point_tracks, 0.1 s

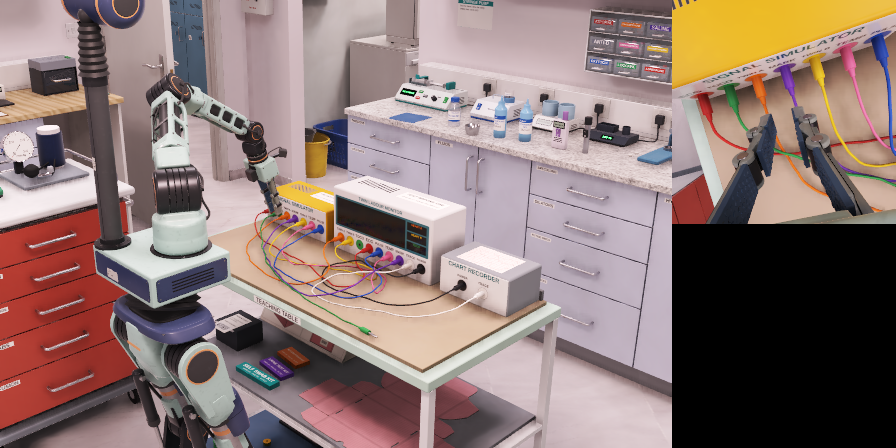R -196 -55 2675, 23 80 55, 65 29 -70, 23. Base. Camera 1036, 0 -93 -36
0: (263.0, 174.6, 2.609)
1: (269.6, 204.1, 2.690)
2: (277.6, 207.8, 2.660)
base: (0.000, 0.000, 0.000)

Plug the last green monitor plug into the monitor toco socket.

0: (268.7, 180.5, 2.556)
1: (276.9, 210.9, 2.634)
2: (283.6, 215.0, 2.601)
